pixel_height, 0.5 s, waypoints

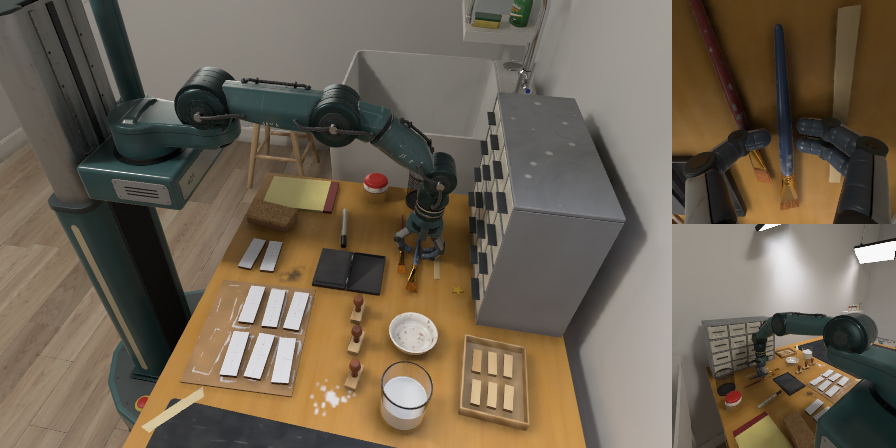R 183 745 739, -8 100 3, 97 8 -24, 21, tips 0 -18 108, 10 17 109, -10 17 109. Camera 746, 0 66 75, 100 0 0

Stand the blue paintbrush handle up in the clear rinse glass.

R415254000500500500487t500506500i500492500m500492500
